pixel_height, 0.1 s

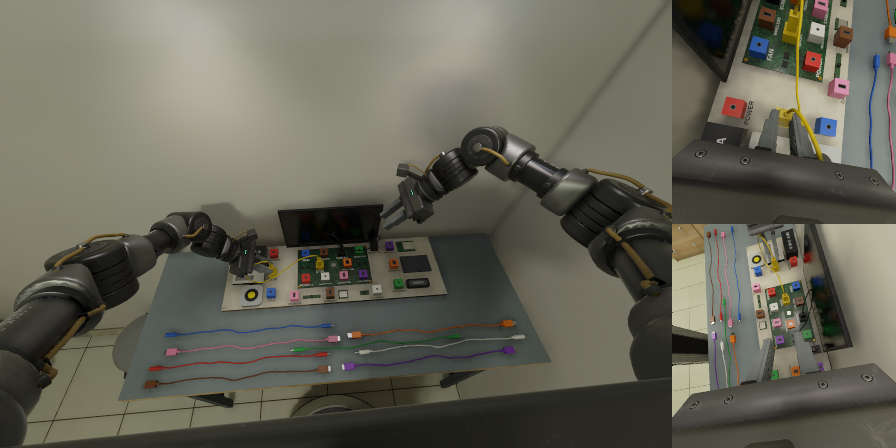R 136 569 460, -61 79 -5, -8 0 100, 29. L -215 772 428, 61 79 5, 8 0 -100, 16. Base. Head -5 52. Camera 825, 0 79 62, 100 0 0

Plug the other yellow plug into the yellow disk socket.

R386219256 L267267055500500499513 B500500500
